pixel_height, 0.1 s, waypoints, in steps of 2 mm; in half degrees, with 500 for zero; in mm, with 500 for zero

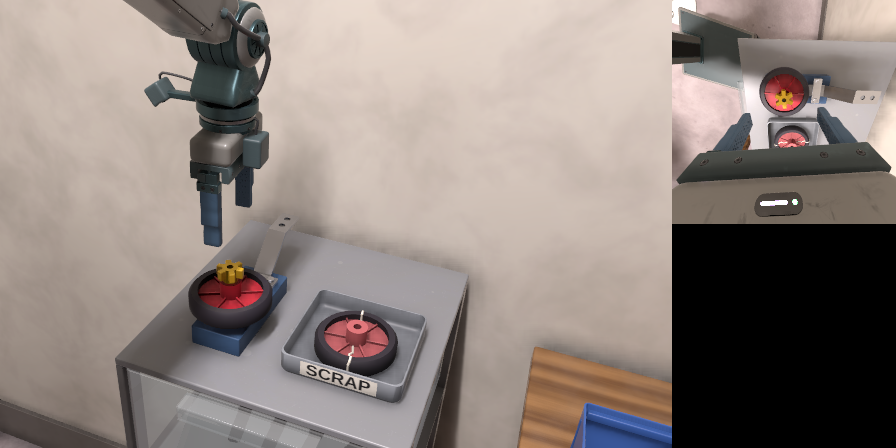R -104 413 703, 0 100 0, 24 0 97, 90. Camera 1475, 3 51 86, 100 -7 0

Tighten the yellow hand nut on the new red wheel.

R229204538500500500500
